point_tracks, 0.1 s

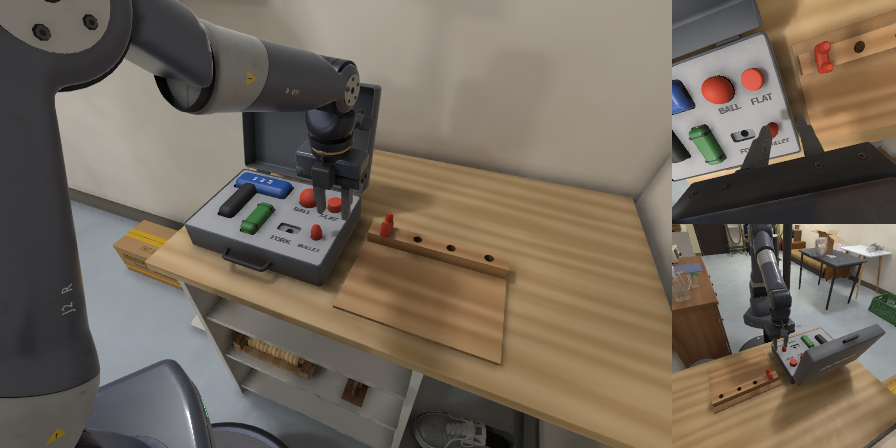R -4 -27 616, 2 73 68, 92 25 -30, 37. Camera 517, -3 -74 -67
0: (330.5, 150.2, 0.535)
1: (318.3, 204.4, 0.625)
2: (347.3, 211.8, 0.608)

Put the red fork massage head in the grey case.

0: (360.6, 142.2, 0.540)
1: (344.2, 197.1, 0.630)
2: (373.6, 204.3, 0.613)
